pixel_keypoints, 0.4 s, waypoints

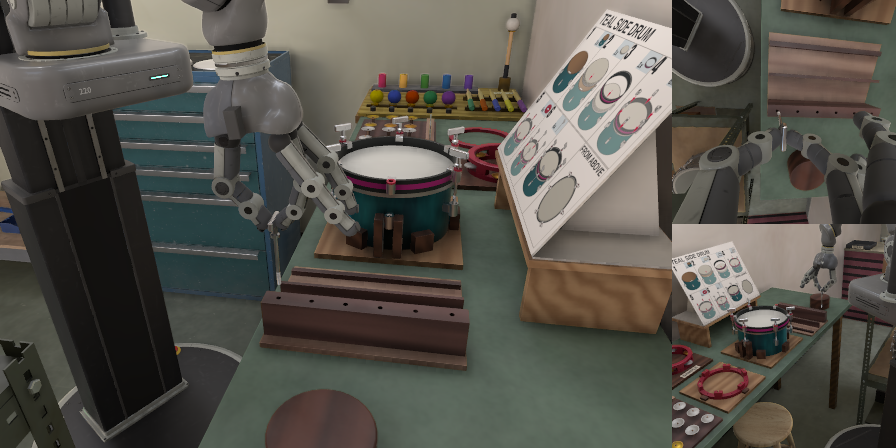R -80 -13 627, 12 88 46, 98 -3 -20, 2, tips 0 -14 175, 30 94 176, 0 11 177, -30 103 174. Base. Camera 468, -2 -88 -47

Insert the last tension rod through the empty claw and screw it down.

R465287551472423547484418560t500512495i500500500m500481491r500505497 B500500500
